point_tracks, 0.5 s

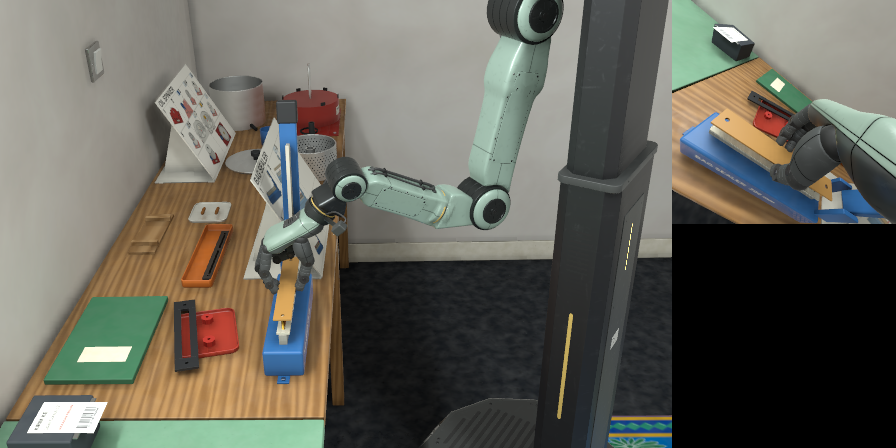R -103 124 1542, 0 88 47, -100 -1 2, 31, tips 19 30 149, 31 80 150, 9 80 150, -13 51 68. Base. Camera 941, -4 -89 -46
0: (283.5, 231.8, 1.486)
1: (297.7, 282.6, 1.542)
2: (273.3, 282.3, 1.543)
3: (0.019, 0.030, 0.149)
4: (0.031, 0.080, 0.150)
5: (0.009, 0.080, 0.150)
6: (-0.013, 0.051, 0.068)
base: (0.000, 0.000, 0.000)

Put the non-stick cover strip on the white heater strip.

0: (284.1, 234.1, 1.488)
1: (294.5, 284.8, 1.543)
2: (277.3, 284.4, 1.544)
3: (0.020, 0.046, 0.145)
4: (0.030, 0.072, 0.148)
5: (0.008, 0.073, 0.148)
